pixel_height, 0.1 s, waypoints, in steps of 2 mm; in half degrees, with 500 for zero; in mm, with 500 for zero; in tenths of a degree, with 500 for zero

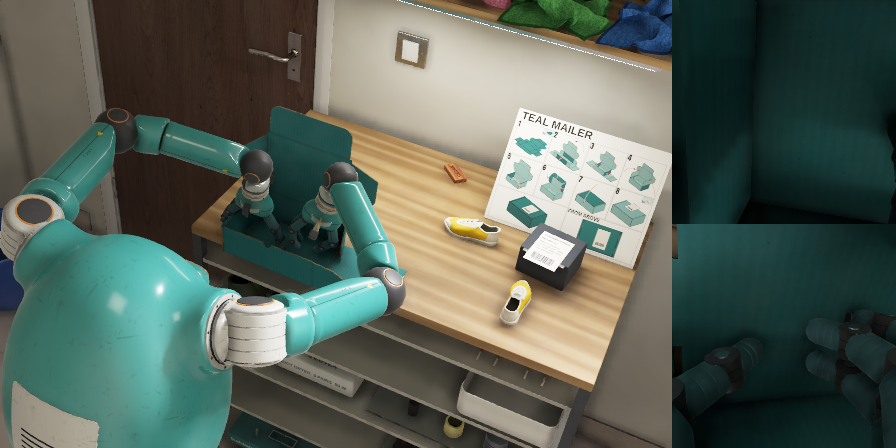R 13 1355 1540, -26 95 17, -93 -29 20, 26, tips 0 -22 145, 12 22 146, -12 22 147. L -116 1351 1582, -4 96 26, 88 16 -44, 126, tips 0 76 146, 12 -74 147, -12 -74 146. Base. Camera 2261, 4 64 77, 100 -6 0

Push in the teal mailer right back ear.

R306248446500500503510t500490504i500499500m500500500 L253231449500500500500t500500500i500500500m500500501 B500500500
